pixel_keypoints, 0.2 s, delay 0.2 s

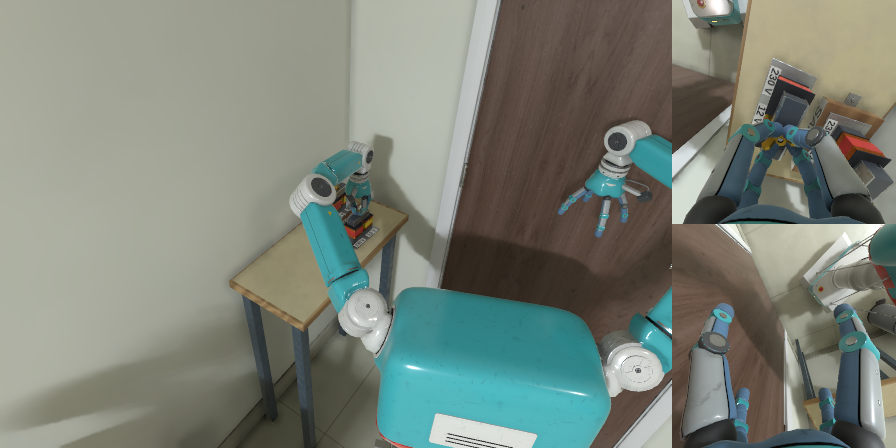R 645 -24 1106, 0 78 63, -97 -14 17, 126, tips 0 -73 123, 72 0 123, 0 72 123, -72 0 123. L 71 -44 1455, 0 78 63, -88 30 -37, 10, tips 0 6 123, 11 0 123, 0 -17 123, -12 0 122. Base. Camera 986, 0 -78 -63

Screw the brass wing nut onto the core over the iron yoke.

R772424500 L521432503518478508523479498t501489493i486501492m502515492r509501495 B500500500
